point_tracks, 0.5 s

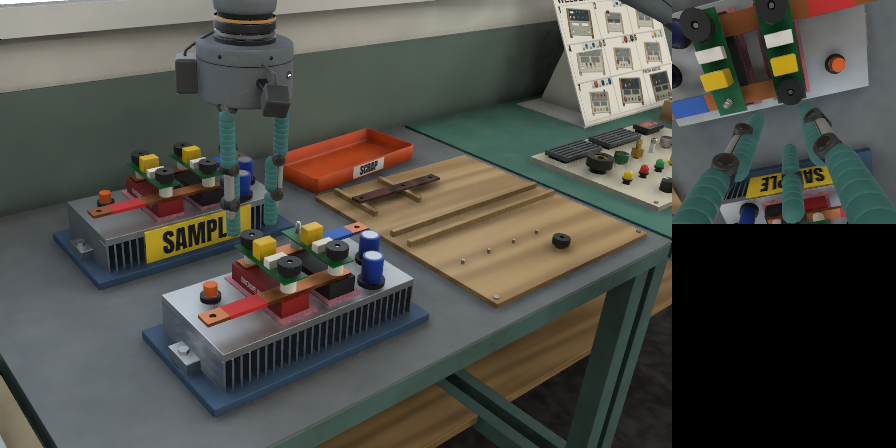R -104 -12 826, -5 90 44, -36 39 -84, 41. Camera 494, 6 -89 -45
0: (244.3, 111.6, 0.773)
1: (256.6, 202.5, 0.851)
2: (231.6, 222.7, 0.800)

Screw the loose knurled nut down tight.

0: (251.6, 124.9, 0.740)
1: (261.5, 217.8, 0.819)
2: (240.2, 240.8, 0.766)
